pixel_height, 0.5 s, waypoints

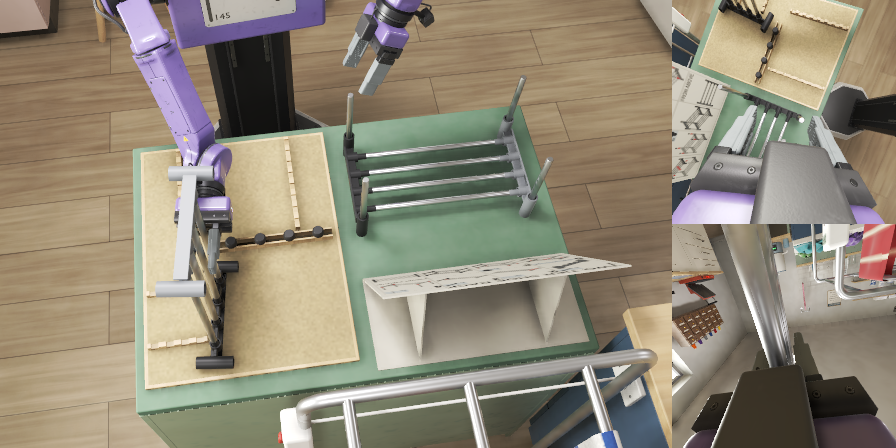R -223 1122 523, 2 0 -100, 100 0 2, 28. L 52 1053 883, -40 86 -31, -34 17 92, 74. Base. Camera 1357, 1 88 47, 100 -1 0

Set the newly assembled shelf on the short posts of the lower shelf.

R200264236500500500472 L359073304 B500500500
